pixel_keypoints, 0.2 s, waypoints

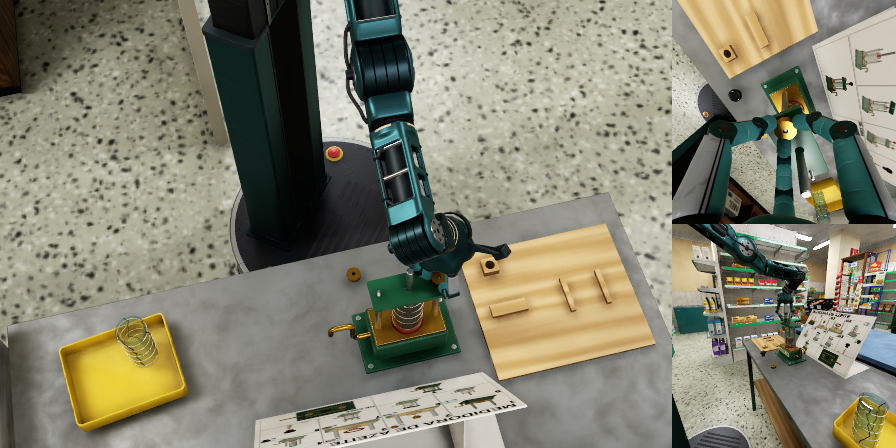R 173 86 1593, 4 48 88, -67 66 -33, 22, tips 0 -19 151, 18 10 151, -16 9 151. Base. Camera 1668, -4 -48 -88

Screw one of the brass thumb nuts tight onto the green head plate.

R606525500608568498596582502t500507497i487493494m512493494 B500500500
